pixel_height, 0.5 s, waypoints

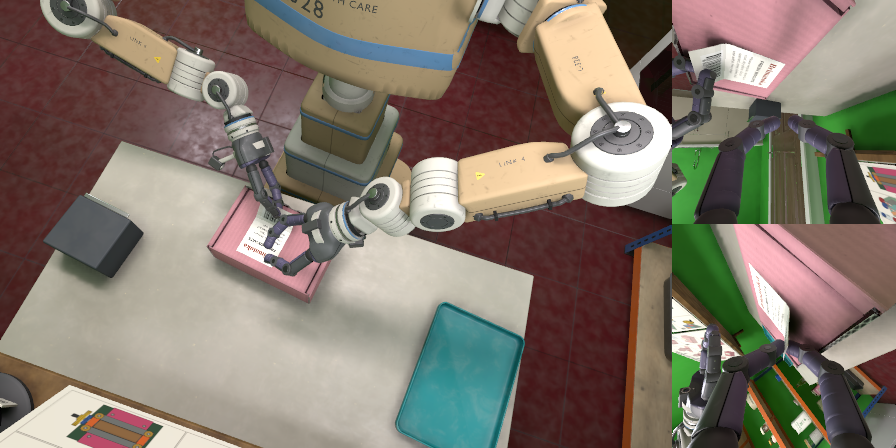R -68 755 318, 39 47 -79, 25 77 59, 0, tips 0 -5 146, 0 7 146. L -66 688 215, -74 67 -7, 9 0 -100, 8, tips 0 13 146, 0 -12 146. Base. Camera 854, 6 93 36, 100 -6 0

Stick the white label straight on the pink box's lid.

R275209100500500500500t500508496i500488494 L264248135501536502501t500500500i500500500 B500500500
